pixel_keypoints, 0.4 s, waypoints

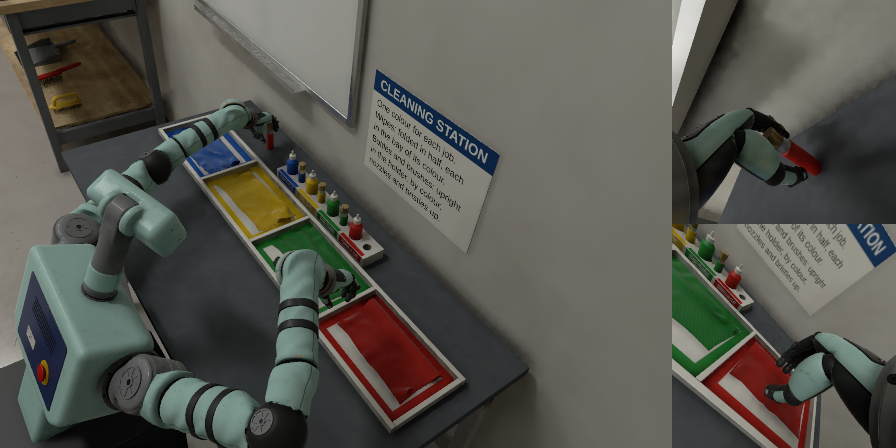R 4 162 1158, -1 70 71, 81 -41 42, 27, tips 13 19 104, 18 59 105, 3 59 105. L -219 -294 1777, 10 53 84, -56 73 -40, 45, tips 13 -10 104, 18 -68 105, 4 -68 105. Base. Camera 1066, 7 -73 -68

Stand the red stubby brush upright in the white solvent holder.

R502558500494618501509604499t500500500i500501500m500500500 L426326499429373501438358498t500493500i500509500m500509500 B500499500
